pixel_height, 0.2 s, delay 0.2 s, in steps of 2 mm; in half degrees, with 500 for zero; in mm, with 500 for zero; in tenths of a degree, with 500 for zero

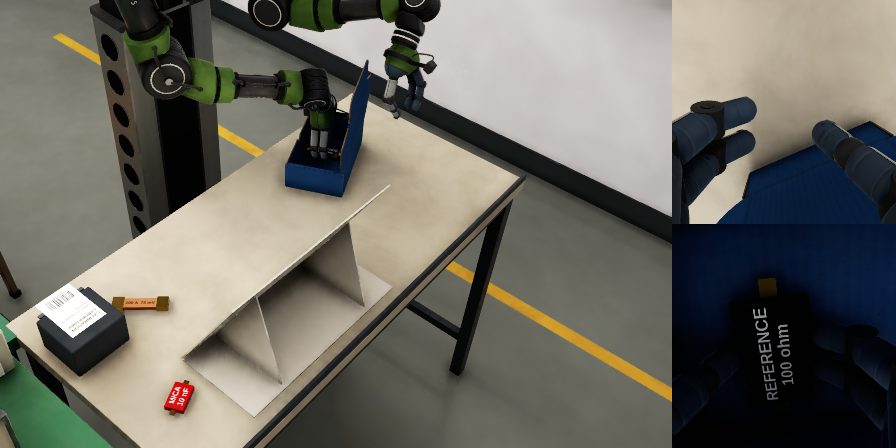R 34 1191 1506, 8 100 -2, -23 0 -97, 44, tips 0 -36 145, 12 26 147, -12 25 146. L 209 1005 1437, 15 98 -14, -68 0 -73, 35, tips 0 26 146, 12 -25 147, -12 -25 147. Base. Camera 2012, 4 69 72, 100 -5 0

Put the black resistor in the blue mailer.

R323149410500500500517t500495500i500511500m500514500 L403106503500500500499t500500500i500500500m500500500
